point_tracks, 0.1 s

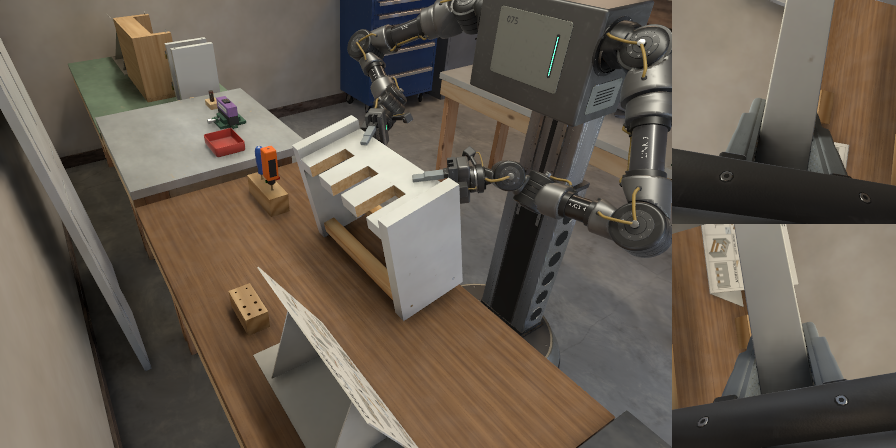R 84 -210 1332, -37 68 -63, -19 -72 -67, 35. L 201 -94 1171, -98 10 18, 20 73 66, 35. Base. Camera 937, -1 -81 -59
0: (379.0, 123.6, 1.407)
1: (366.8, 155.5, 1.350)
2: (363.8, 139.1, 1.314)
10: (467.7, 178.8, 1.150)
11: (418.1, 193.1, 1.190)
12: (416.2, 175.5, 1.153)
base: (0.000, 0.000, 0.000)

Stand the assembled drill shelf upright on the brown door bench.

0: (384.7, 126.3, 1.427)
1: (371.6, 150.3, 1.352)
2: (371.0, 144.1, 1.339)
10: (473.6, 181.4, 1.168)
11: (423.7, 187.7, 1.192)
12: (423.5, 181.2, 1.180)
